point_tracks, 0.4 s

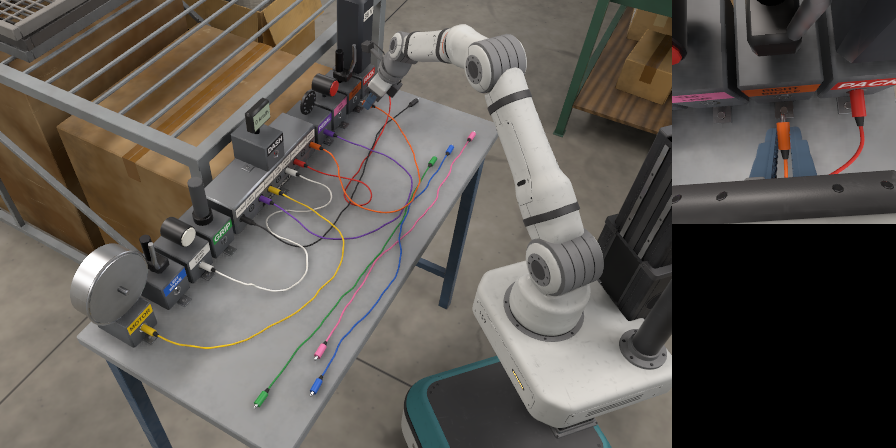R 92 -333 1740, -36 44 82, 50 -65 57, 12. Base. Camera 1956, 0 -67 -75
0: (387.4, 73.6, 1.642)
1: (365.7, 104.7, 1.731)
2: (371.4, 98.3, 1.750)
base: (0.000, 0.000, 0.000)

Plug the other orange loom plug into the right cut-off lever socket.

0: (384.8, 73.1, 1.646)
1: (364.3, 102.9, 1.739)
2: (367.8, 99.0, 1.751)
base: (0.000, 0.000, 0.001)
